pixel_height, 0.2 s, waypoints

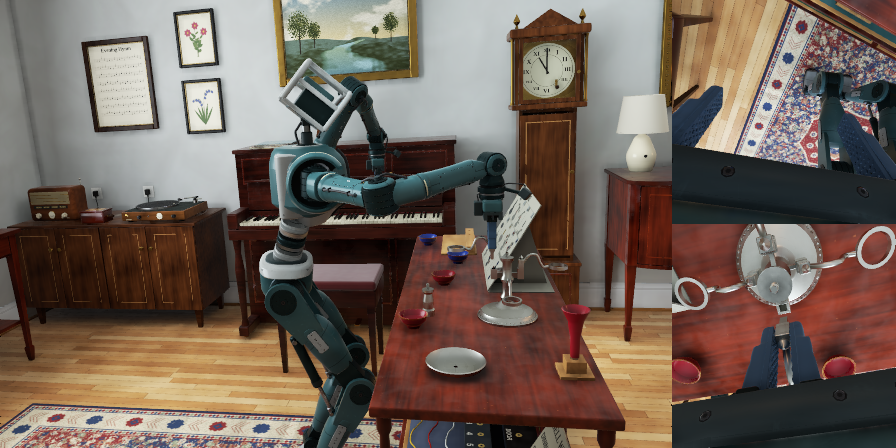R 386 388 1451, 0 100 0, -19 0 -98, 13. L 150 348 2269, 0 100 -1, -1 -1 -100, 110. Base. Camera 592, -1 21 98, 100 6 0

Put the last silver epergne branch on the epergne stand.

R492248189500500500487 L378187244 B500500500
